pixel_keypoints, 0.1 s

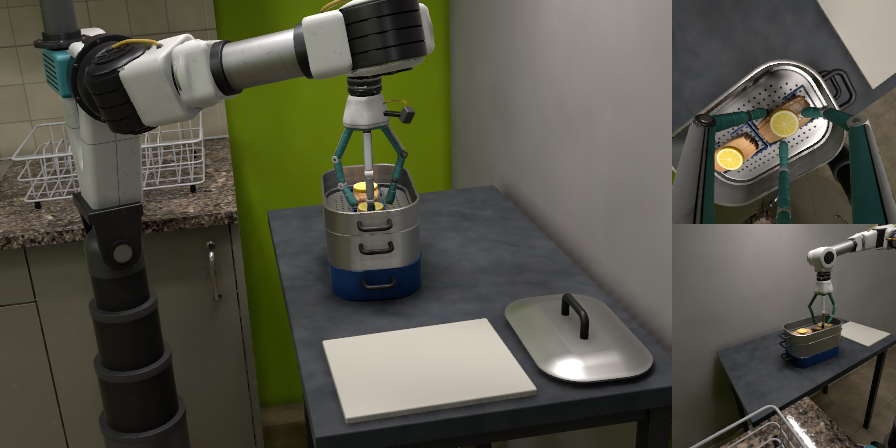R 64 -38 1520, 7 93 36, -88 23 -42, 61, tips 0 -37 199, 32 18 200, -32 18 200. Base. Camera 1527, -7 -93 -37

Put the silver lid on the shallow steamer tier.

R531359495555448496514463494t500500500i500500500m500500500
